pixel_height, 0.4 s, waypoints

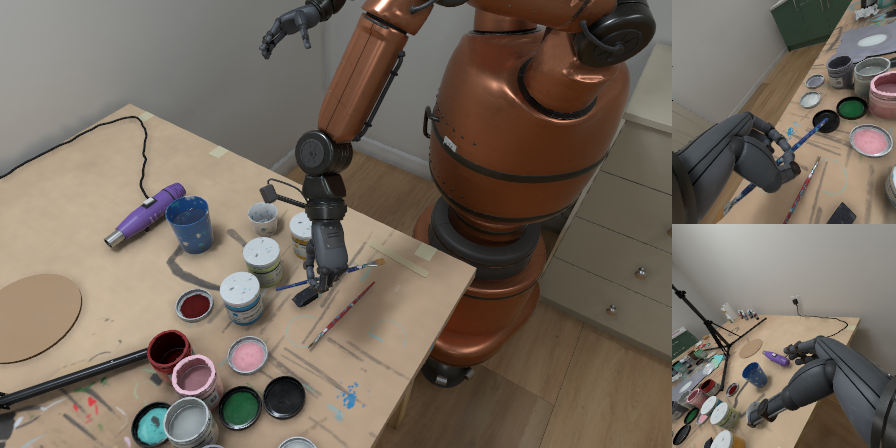R -107 472 944, -13 35 -93, -96 18 20, 81, tips 13 -10 103, 18 89 104, 3 90 105, -11 90 102. L -39 633 449, -29 95 -9, -42 -5 91, 0, tips 15 -29 90, 16 -41 91, 6 -38 53, -9 -36 47. Camera 784, 0 74 68, 100 0 0

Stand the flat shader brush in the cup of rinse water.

R284045313 L265244181499521527500t502495498i501504497m500501501r500500501
